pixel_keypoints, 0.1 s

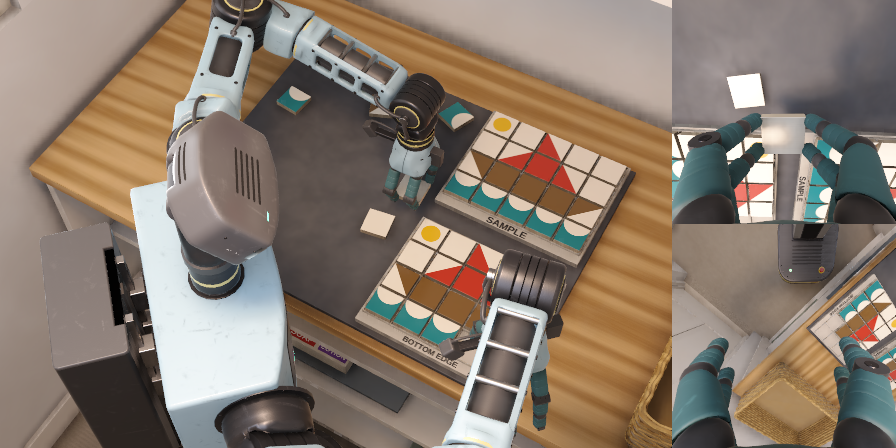R 212 188 1277, 4 55 83, -24 -80 55, 112, tips 19 -66 131, 19 66 131, -19 66 131, -19 -66 131. L 129 -64 1750, 3 55 84, 49 -74 47, 41, tips 18 28 131, 19 -30 131, -19 -29 131, -19 28 131. Base. Camera 1509, -4 -55 -83

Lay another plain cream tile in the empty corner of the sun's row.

R679657500687797500652657500 L617414482619463481607493484t500488497i500519495m500520495r500481495 B500500500
